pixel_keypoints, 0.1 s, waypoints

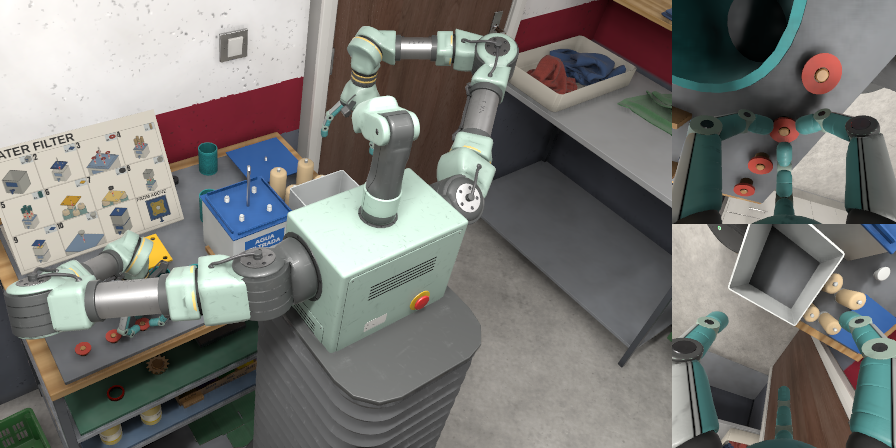R 47 -227 1639, -11 72 68, -57 -61 55, 134, tips 0 -75 146, 65 37 147, -65 37 147. L -443 230 1502, -11 72 68, 99 4 11, 27, tips 0 23 132, 19 -11 132, -18 -10 132. Base. Camera 2065, 11 -72 -68

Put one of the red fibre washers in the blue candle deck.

R524302500537389498499339501t500500501i500500500m500500500 L306562476319617477304617478t500495498i494504497m507503497 B500500500
